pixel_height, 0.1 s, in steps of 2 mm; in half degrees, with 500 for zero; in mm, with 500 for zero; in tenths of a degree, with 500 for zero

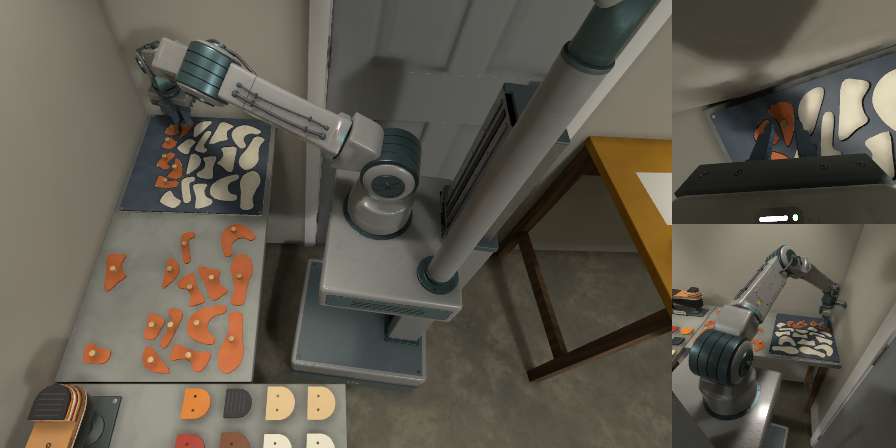R -392 844 889, 3 99 12, 98 0 -21, 28. Base. Camera 1687, 7 84 54, 100 -8 0

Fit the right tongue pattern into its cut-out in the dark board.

R179117431501491500500 B500500500
